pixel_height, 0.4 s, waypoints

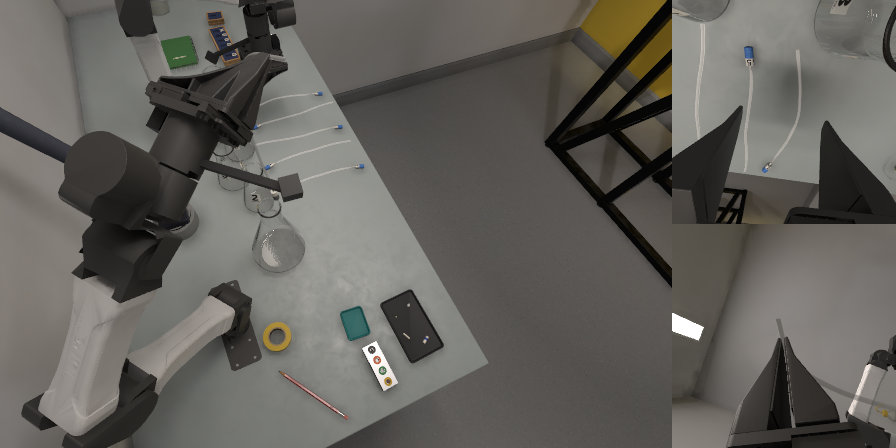R -68 264 331, 39 -35 85, 29 93 25, 3. L -207 704 811, 0 100 1, -42 0 91, 75. Camera 830, 4 89 46, 100 -5 0

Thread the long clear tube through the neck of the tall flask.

R247074557509491495497
